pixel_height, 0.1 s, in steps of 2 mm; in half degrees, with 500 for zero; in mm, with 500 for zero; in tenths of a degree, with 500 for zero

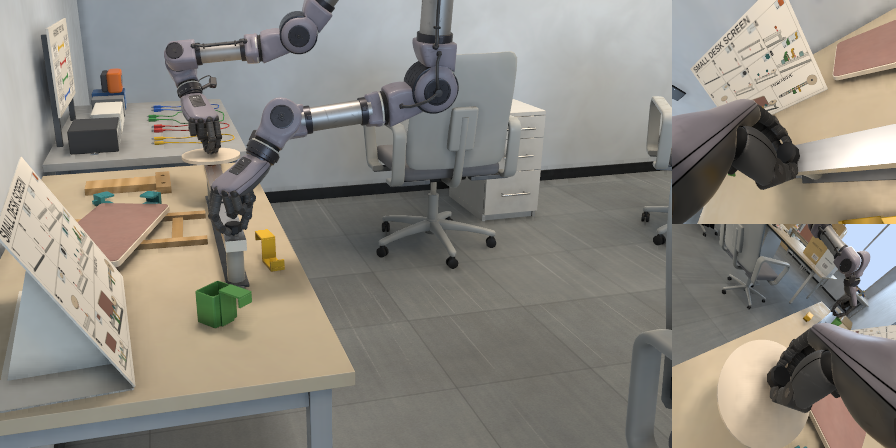R -332 439 1818, 1 100 1, 55 0 -83, 24, tips 15 27 124, 22 67 125, 5 64 125, -12 43 56, -28 41 51. L -201 467 1294, -1 100 0, 81 1 59, 24, tips 15 -26 124, 22 -67 125, 5 -65 125, -12 -42 56, -28 -39 51. Base. Camera 1336, 0 34 94, 100 1 0

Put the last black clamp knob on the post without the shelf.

R209146448500506500485t502521494i499487496m500493497r500499501l500500500 L233225434501507500485t503479494i499512497m500510496r500500500l500500500
